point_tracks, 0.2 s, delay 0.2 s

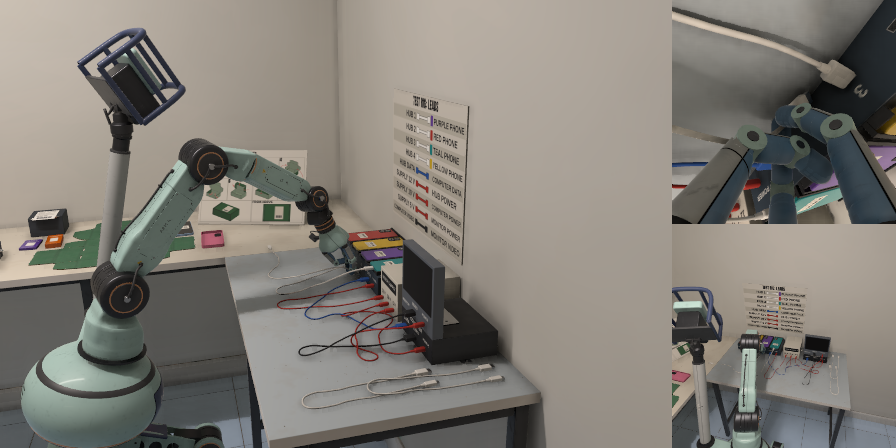R 38 136 1840, 43 83 37, 87 -49 8, 10, tips 0 28 102, 1 0 143, -10 3 147. Base. Camera 710, -2 -95 -30
0: (330.5, 235.8, 1.795)
1: (343.3, 271.0, 1.839)
2: (352.1, 266.0, 1.841)
3: (0.000, 0.028, 0.102)
4: (0.001, 0.000, 0.143)
5: (-0.010, 0.003, 0.147)
base: (0.000, 0.000, 0.000)

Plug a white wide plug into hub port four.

0: (333.9, 235.6, 1.797)
1: (345.7, 271.3, 1.840)
2: (356.3, 265.3, 1.843)
3: (0.000, 0.027, 0.100)
4: (0.015, 0.010, 0.148)
5: (-0.003, 0.002, 0.144)
